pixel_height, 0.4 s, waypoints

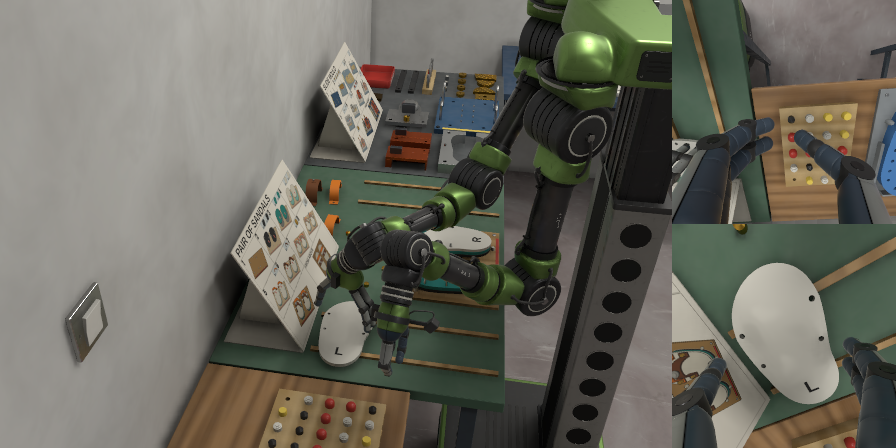R 15 1078 1234, -2 100 -2, 83 1 -56, 126, tips 0 -73 145, 12 71 147, -12 72 146. L 105 988 983, 0 100 0, -35 0 -94, 22, tips 0 20 145, 12 -19 147, -12 -19 147. Base. Camera 1139, 0 56 83, 100 0 0

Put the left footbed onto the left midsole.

R344314060502477498500i500501500m500500500 L390361152500500500501t500500500i500500500m500500500 B500500500
